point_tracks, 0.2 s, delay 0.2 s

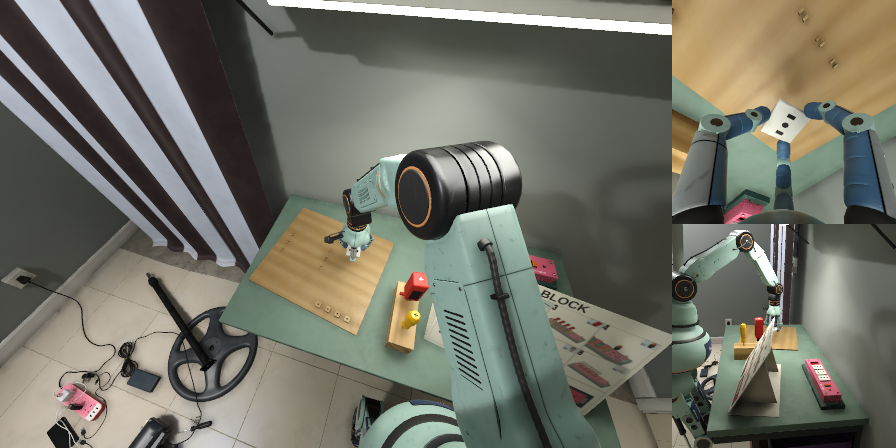R 61 91 816, 0 60 80, 15 -79 60, 47, tips 0 -26 146, 30 17 146, -29 16 146. Base. Camera 803, 0 -61 -79
0: (355.3, 229.1, 0.721)
1: (351.8, 258.0, 0.797)
2: (353.8, 241.3, 0.836)
3: (0.000, -0.026, 0.146)
4: (0.030, 0.017, 0.146)
5: (-0.029, 0.016, 0.146)
base: (0.000, 0.000, 0.000)

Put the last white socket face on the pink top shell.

0: (393.0, 225.8, 0.723)
1: (383.1, 252.1, 0.805)
2: (389.9, 241.4, 0.831)
3: (0.000, -0.019, 0.143)
4: (0.020, 0.011, 0.143)
5: (-0.019, 0.011, 0.143)
